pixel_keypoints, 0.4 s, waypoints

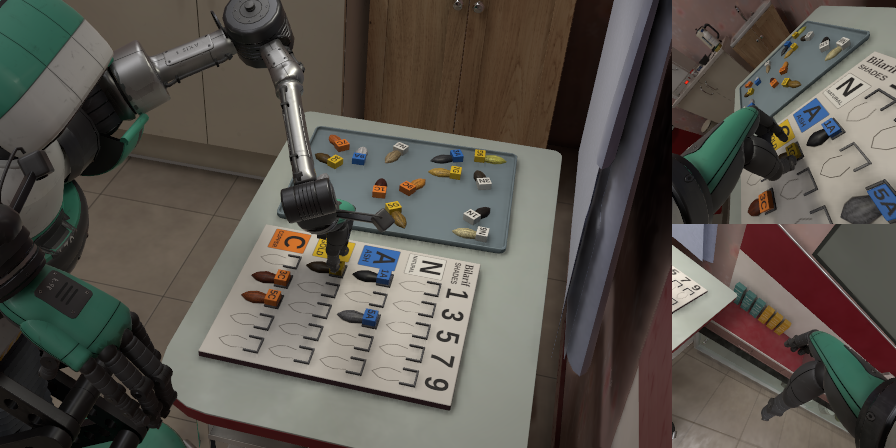R -212 146 813, -2 79 62, 97 18 -19, 96, tips 15 -12 123, 21 106 124, 4 106 125, -13 107 122, -28 104 102. L 3 51 1403, -2 75 66, -27 63 -73, 14, tips 15 -27 124, 15 -67 126, 6 -45 63, -10 -43 56, -22 -42 51. Base. Camera 950, 2 -79 -62

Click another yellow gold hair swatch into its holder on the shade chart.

R251589500 L520415524513512523526493522t500502500i500499500m500501509r500503509l501502507 B500500500
